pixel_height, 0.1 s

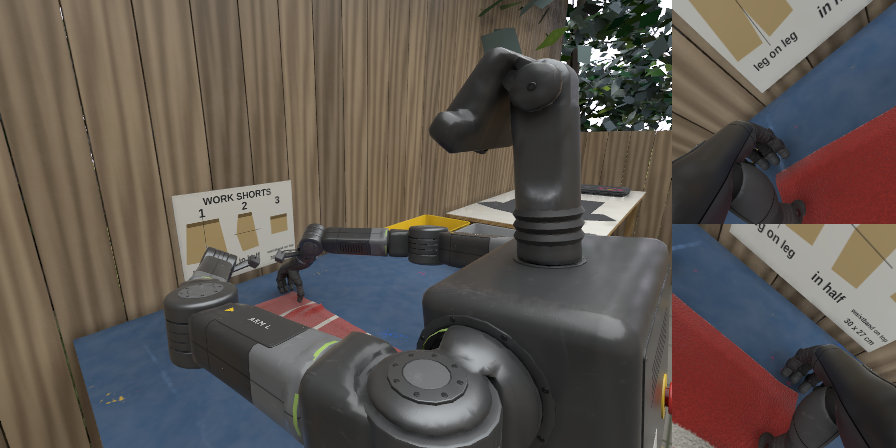R -151 474 939, 0 100 0, -68 0 73, 69, tips 16 5 123, 21 89 124, 4 89 123, -12 81 121, -28 83 109. L -343 466 795, -5 100 5, 68 7 -73, 51, tips 15 -14 124, 21 -80 126, 4 -80 125, -12 -81 122, -28 -83 109. Base. Camera 491, -1 26 97, 100 3 0

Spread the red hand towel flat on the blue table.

R290293016500501500488t499502502i500494502m500498502r500501500l500501500 L211316026500500500501t500500500i500500500m500500500r500500500l500500499 B500500500
